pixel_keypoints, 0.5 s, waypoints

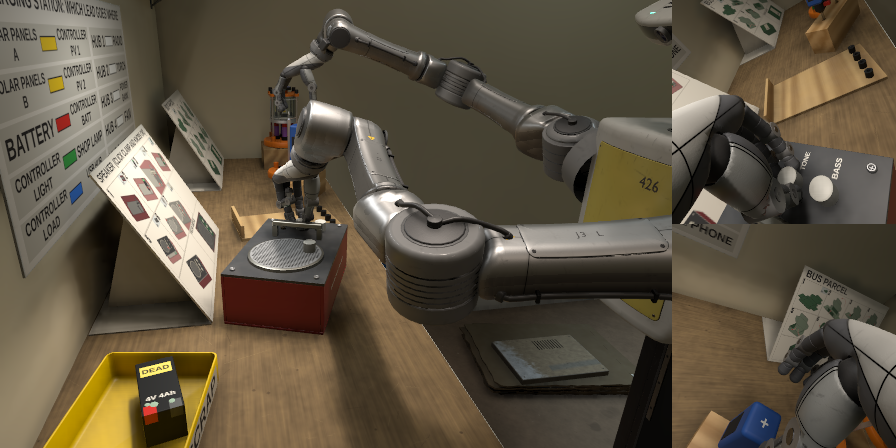R -109 -318 1298, -3 94 34, -95 -14 29, 70, tips 12 8 134, 25 94 136, 7 94 135, -11 94 132. L -68 -8 939, 1 91 42, 58 33 -74, 12, tips 16 -36 134, 26 -64 136, 5 -63 135, -11 -46 60. Base. Camera 1271, 2 -93 -36

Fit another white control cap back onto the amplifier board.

R459255500t500500500i500501500m500500500r500500500 L462403499470496497459487502t500502499i500499500m500498500r500501501
